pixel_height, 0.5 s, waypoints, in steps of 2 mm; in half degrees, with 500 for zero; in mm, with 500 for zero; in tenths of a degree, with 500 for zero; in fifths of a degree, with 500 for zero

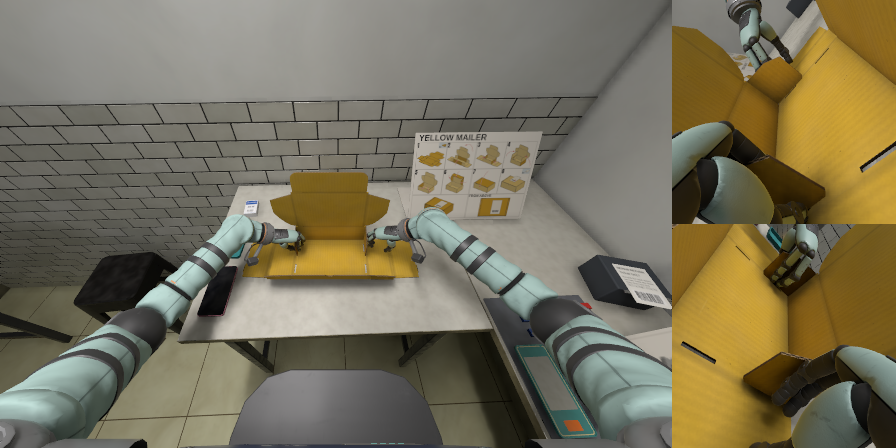R 136 580 419, -5 99 13, -91 -10 41, 33, tips 13 16 104, 17 62 105, 3 62 106. L -124 598 427, 22 96 17, -93 26 -25, 0, tips 11 -30 103, 17 -39 105, 4 -43 105. Base. Head 0 46. Camera 1465, 0 75 67, 100 0 0

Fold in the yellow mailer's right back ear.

R360245442515517493501t500500500i500500500m500501499 L298249428499500500500t503489497i499510495m500506497 B500500500
